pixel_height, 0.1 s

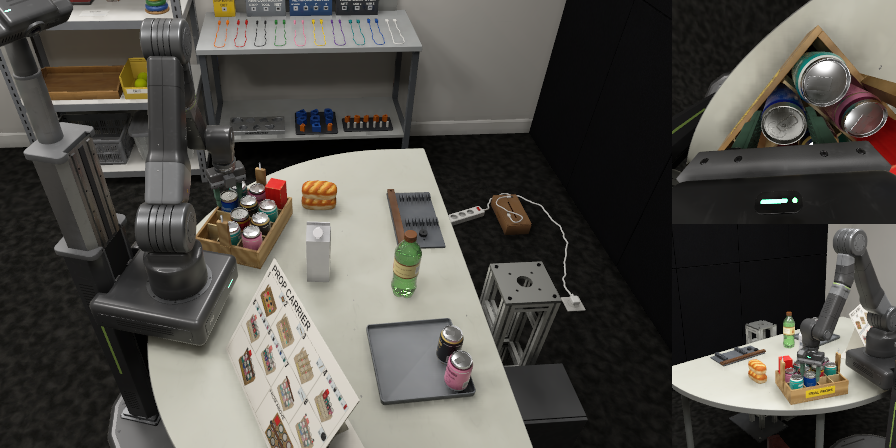R -319 1087 1375, 0 100 0, 88 0 47, 58. Base. Camera 1184, 1 65 76, 100 -2 0

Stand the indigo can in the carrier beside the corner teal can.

R228200092500500500490 B500500500
